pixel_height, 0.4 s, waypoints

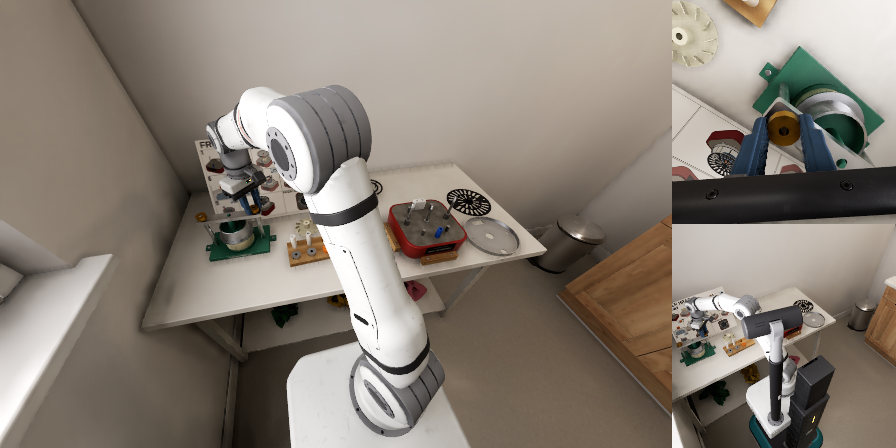R -252 455 510, 0 100 0, -57 0 -82, 27. Base. Head -14 46. Camera 608, 0 72 70, 100 0 0

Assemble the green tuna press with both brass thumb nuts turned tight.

R252207153500501500511 B500500500
